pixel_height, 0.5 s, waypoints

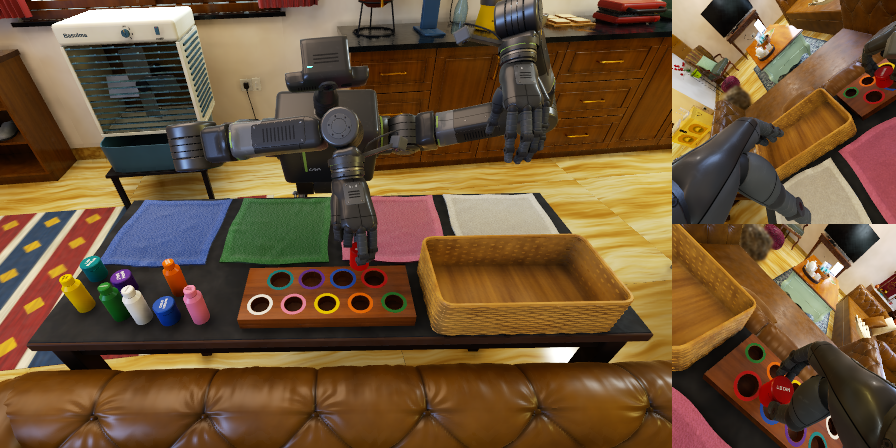R 38 462 485, -1 100 0, 18 1 -98, 32, tips 16 23 124, 24 70 126, 6 70 125, -10 43 56, -22 42 50. L 314 314 625, 0 100 0, -1 0 100, 96, tips 15 12 123, 21 -106 124, 4 -106 125, -13 -107 122, -28 -104 102. Base. Camera 572, -1 64 77, 100 2 0

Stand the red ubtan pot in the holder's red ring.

R374259079500500499486t501513497i499492498m500494498r500500500l501499500 L499141257 B500500500
